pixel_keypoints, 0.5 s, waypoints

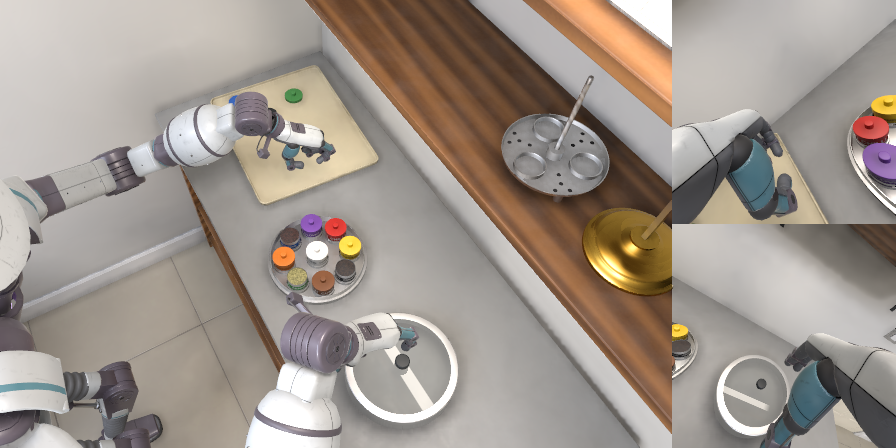R 66 249 1126, 0 54 84, 92 -34 21, 119, tips 21 -14 152, 30 130 154, 6 130 155. L -71 -164 1586, 7 52 85, -96 27 -8, 18, tips 24 -31 134, 25 -85 135, 9 -54 93. Base. Camera 1353, 0 -54 -84

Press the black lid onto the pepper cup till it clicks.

R536653500500709500564669500 L441306568440354563454344567t500500500i500500500m500500500 B500500500
